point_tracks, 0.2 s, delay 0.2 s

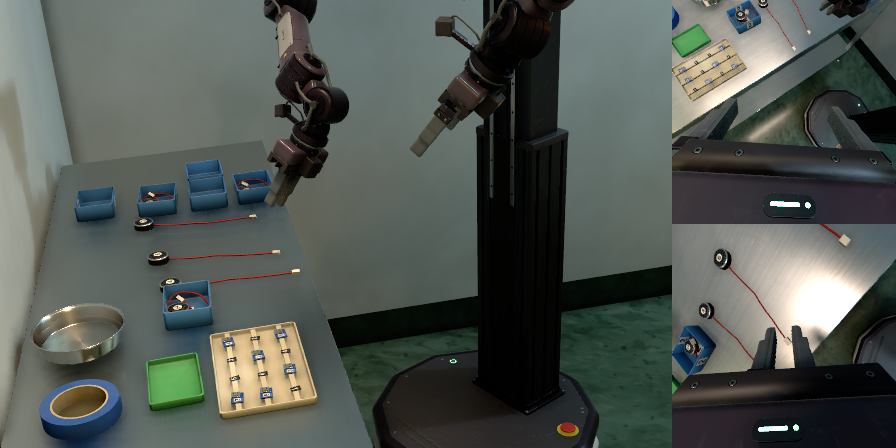R -113 -48 1777, -46 81 37, 58 -4 81, 18. L 151 -137 1411, -49 62 62, 48 -40 78, 110. Base. Camera 792, -7 -91 -42
0: (303.5, 144.9, 1.732)
1: (268.9, 198.2, 1.761)
2: (281.5, 197.7, 1.792)
10: (481.3, 75.2, 1.337)
11: (451.3, 118.6, 1.462)
12: (417.3, 146.9, 1.360)
base: (0.000, 0.000, 0.000)

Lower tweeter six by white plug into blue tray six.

0: (318.7, 167.4, 1.710)
1: (286.1, 222.7, 1.739)
2: (289.8, 215.4, 1.774)
10: (481.1, 75.2, 1.337)
11: (451.1, 118.6, 1.462)
12: (417.1, 146.9, 1.360)
